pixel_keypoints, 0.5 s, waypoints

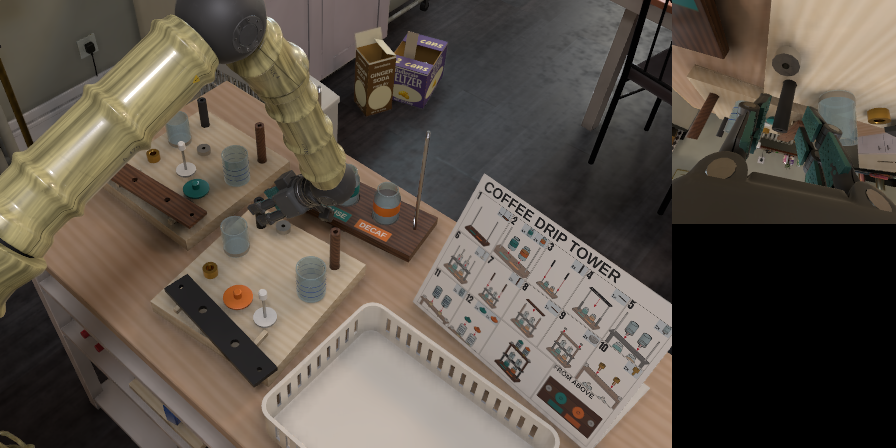R -143 -38 1531, -59 17 79, -57 60 -56, 44. Base. Camera 2089, 2 -67 -75

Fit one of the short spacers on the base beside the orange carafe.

R453460521432464519413489520 B500500500
